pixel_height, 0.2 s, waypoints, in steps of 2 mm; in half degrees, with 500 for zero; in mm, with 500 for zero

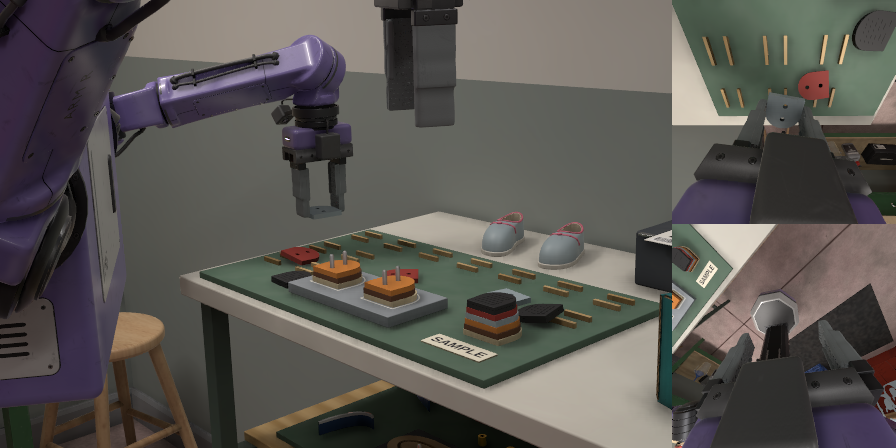R 61 96 768, 0 100 0, 15 0 -99, 94. L -38 330 1444, 0 100 1, -89 0 -46, 48. Camera 1274, -1 24 97, 100 4 0

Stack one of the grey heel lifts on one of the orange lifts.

R418101589 L324210474500548500490
